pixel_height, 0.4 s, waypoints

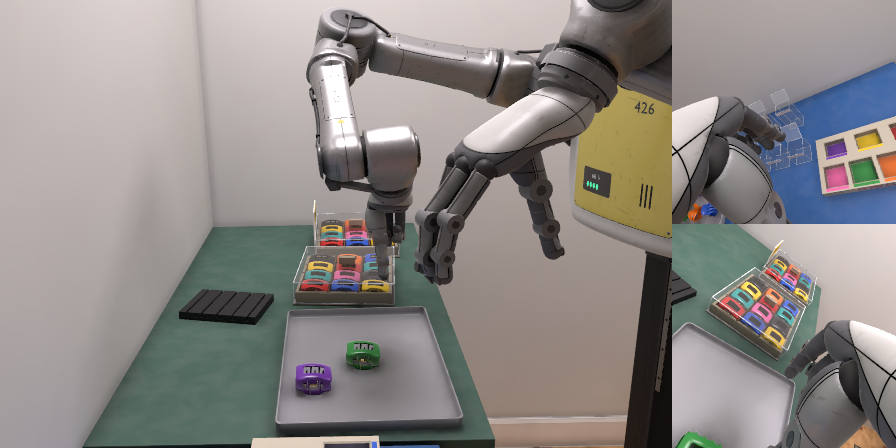R 66 388 1055, -1 100 1, 8 -1 100, 53, tips 11 3 134, 16 98 136, 7 47 80, -11 44 71. L 134 201 564, 0 100 0, 94 0 35, 104, tips 9 10 133, 25 -112 135, 7 -113 135, -11 -113 131. Base. Camera 566, -1 29 96, 100 2 0

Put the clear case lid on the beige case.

R380260178499499499499t500501500i500499500m500500500r500500499 L490250365 B500501500
